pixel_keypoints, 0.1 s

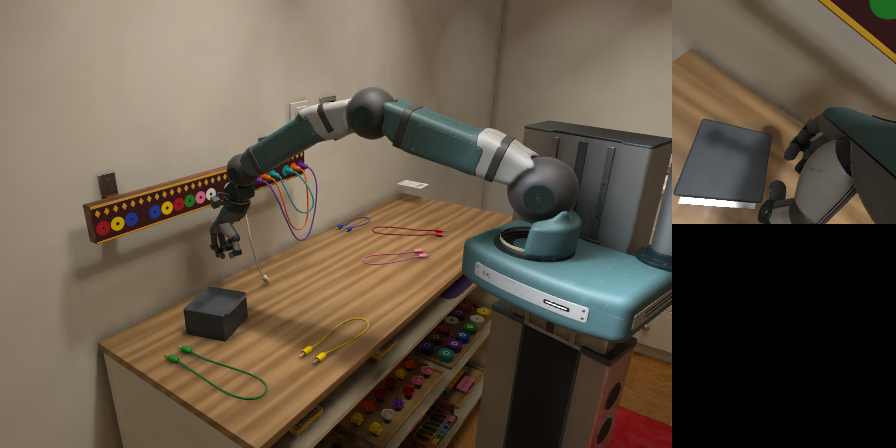R -268 89 1238, 18 98 6, -69 8 72, 16, tips 17 25 106, 18 69 107, 6 44 74. Base. Camera 1506, 0 -93 -37

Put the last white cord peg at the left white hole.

R385488507395558499391559497t500500500i500500500m500499500 B500500500
